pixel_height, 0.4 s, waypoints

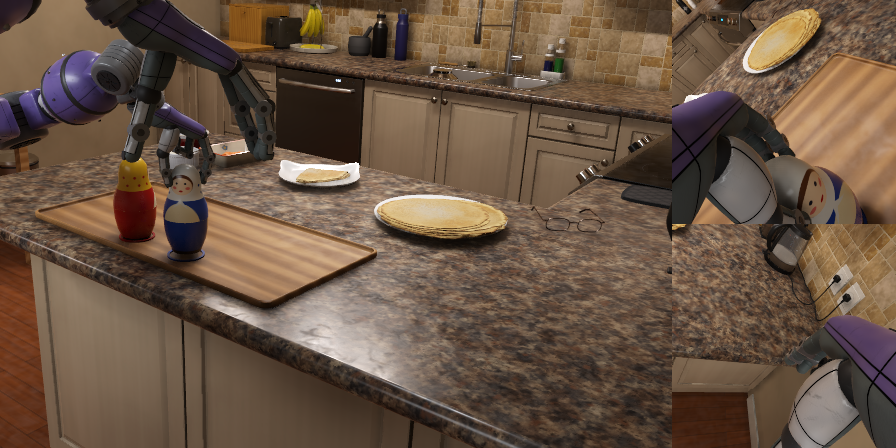R -124 168 682, 0 100 0, 93 0 36, 96, tips 15 -12 123, 21 106 124, 4 106 125, -13 107 122. L -250 368 1267, 0 100 0, -82 0 -57, 45, tips 15 -15 125, 24 -74 126, 5 -76 126, -10 -43 56. Base. Camera 523, 1 33 94, 100 -4 0

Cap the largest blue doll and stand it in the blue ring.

R196146355 L185180147500500500486t501482497i499509498m500509498r500500500 B500500500
